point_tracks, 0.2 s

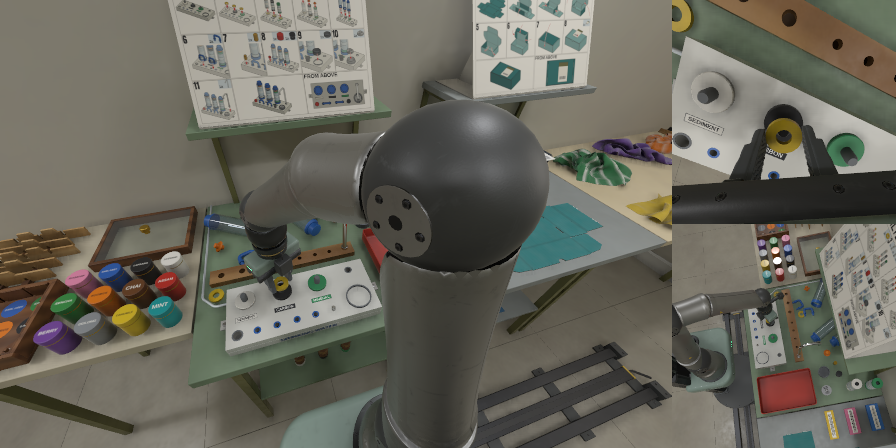R -134 138 613, -1 73 69, 69 -50 53, 37. Base. Camera 603, 0 -73 -69
0: (270.8, 247.4, 0.530)
1: (269.4, 288.1, 0.597)
2: (288.5, 273.5, 0.628)
base: (0.000, 0.000, 0.000)

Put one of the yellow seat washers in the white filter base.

0: (271.2, 251.6, 0.538)
1: (270.3, 290.7, 0.606)
2: (288.3, 276.6, 0.635)
